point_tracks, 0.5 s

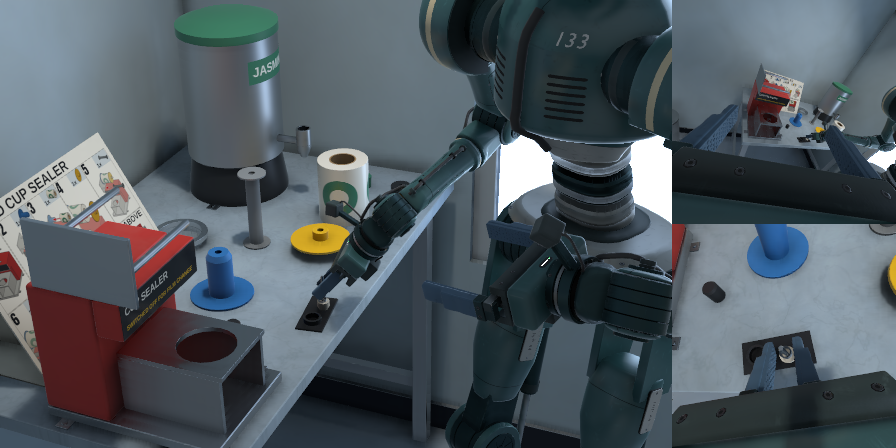R -24 114 2015, -60 62 51, 24 -47 85, 22. L 143 40 1223, -72 -18 67, 64 -53 55, 110. Base. Camera 1114, -3 -88 -48
0: (362.1, 246.0, 1.953)
1: (318.4, 292.6, 1.997)
2: (324.4, 280.5, 2.032)
10: (560.0, 283.0, 1.142)
11: (499.7, 227.6, 1.258)
12: (430.6, 293.4, 1.187)
base: (0.000, 0.000, 0.000)

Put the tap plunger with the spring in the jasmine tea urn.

0: (362.2, 239.0, 1.947)
1: (318.3, 285.7, 1.991)
2: (324.2, 273.8, 2.026)
